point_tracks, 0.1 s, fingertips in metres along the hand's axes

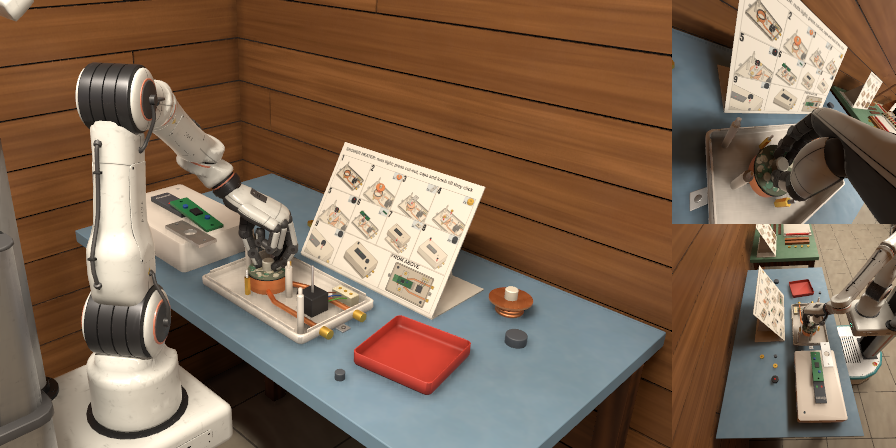R -155 83 1575, -2 92 40, 100 3 -1, 18, tips 21 47 176, 34 86 178, 8 85 177, -14 58 82, -31 58 74. Base. Camera 787, 2 -91 -41
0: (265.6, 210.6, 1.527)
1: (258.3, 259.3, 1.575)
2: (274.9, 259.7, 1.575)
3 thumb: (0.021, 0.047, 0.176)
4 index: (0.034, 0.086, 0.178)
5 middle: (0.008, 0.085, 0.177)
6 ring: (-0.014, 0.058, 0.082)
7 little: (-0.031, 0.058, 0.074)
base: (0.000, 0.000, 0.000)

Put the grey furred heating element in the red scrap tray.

0: (265.8, 210.6, 1.527)
1: (261.7, 259.4, 1.575)
2: (271.7, 259.6, 1.575)
3 thumb: (0.023, 0.071, 0.168)
4 index: (0.032, 0.075, 0.174)
5 middle: (0.008, 0.074, 0.172)
6 ring: (-0.014, 0.060, 0.080)
7 little: (-0.030, 0.059, 0.072)
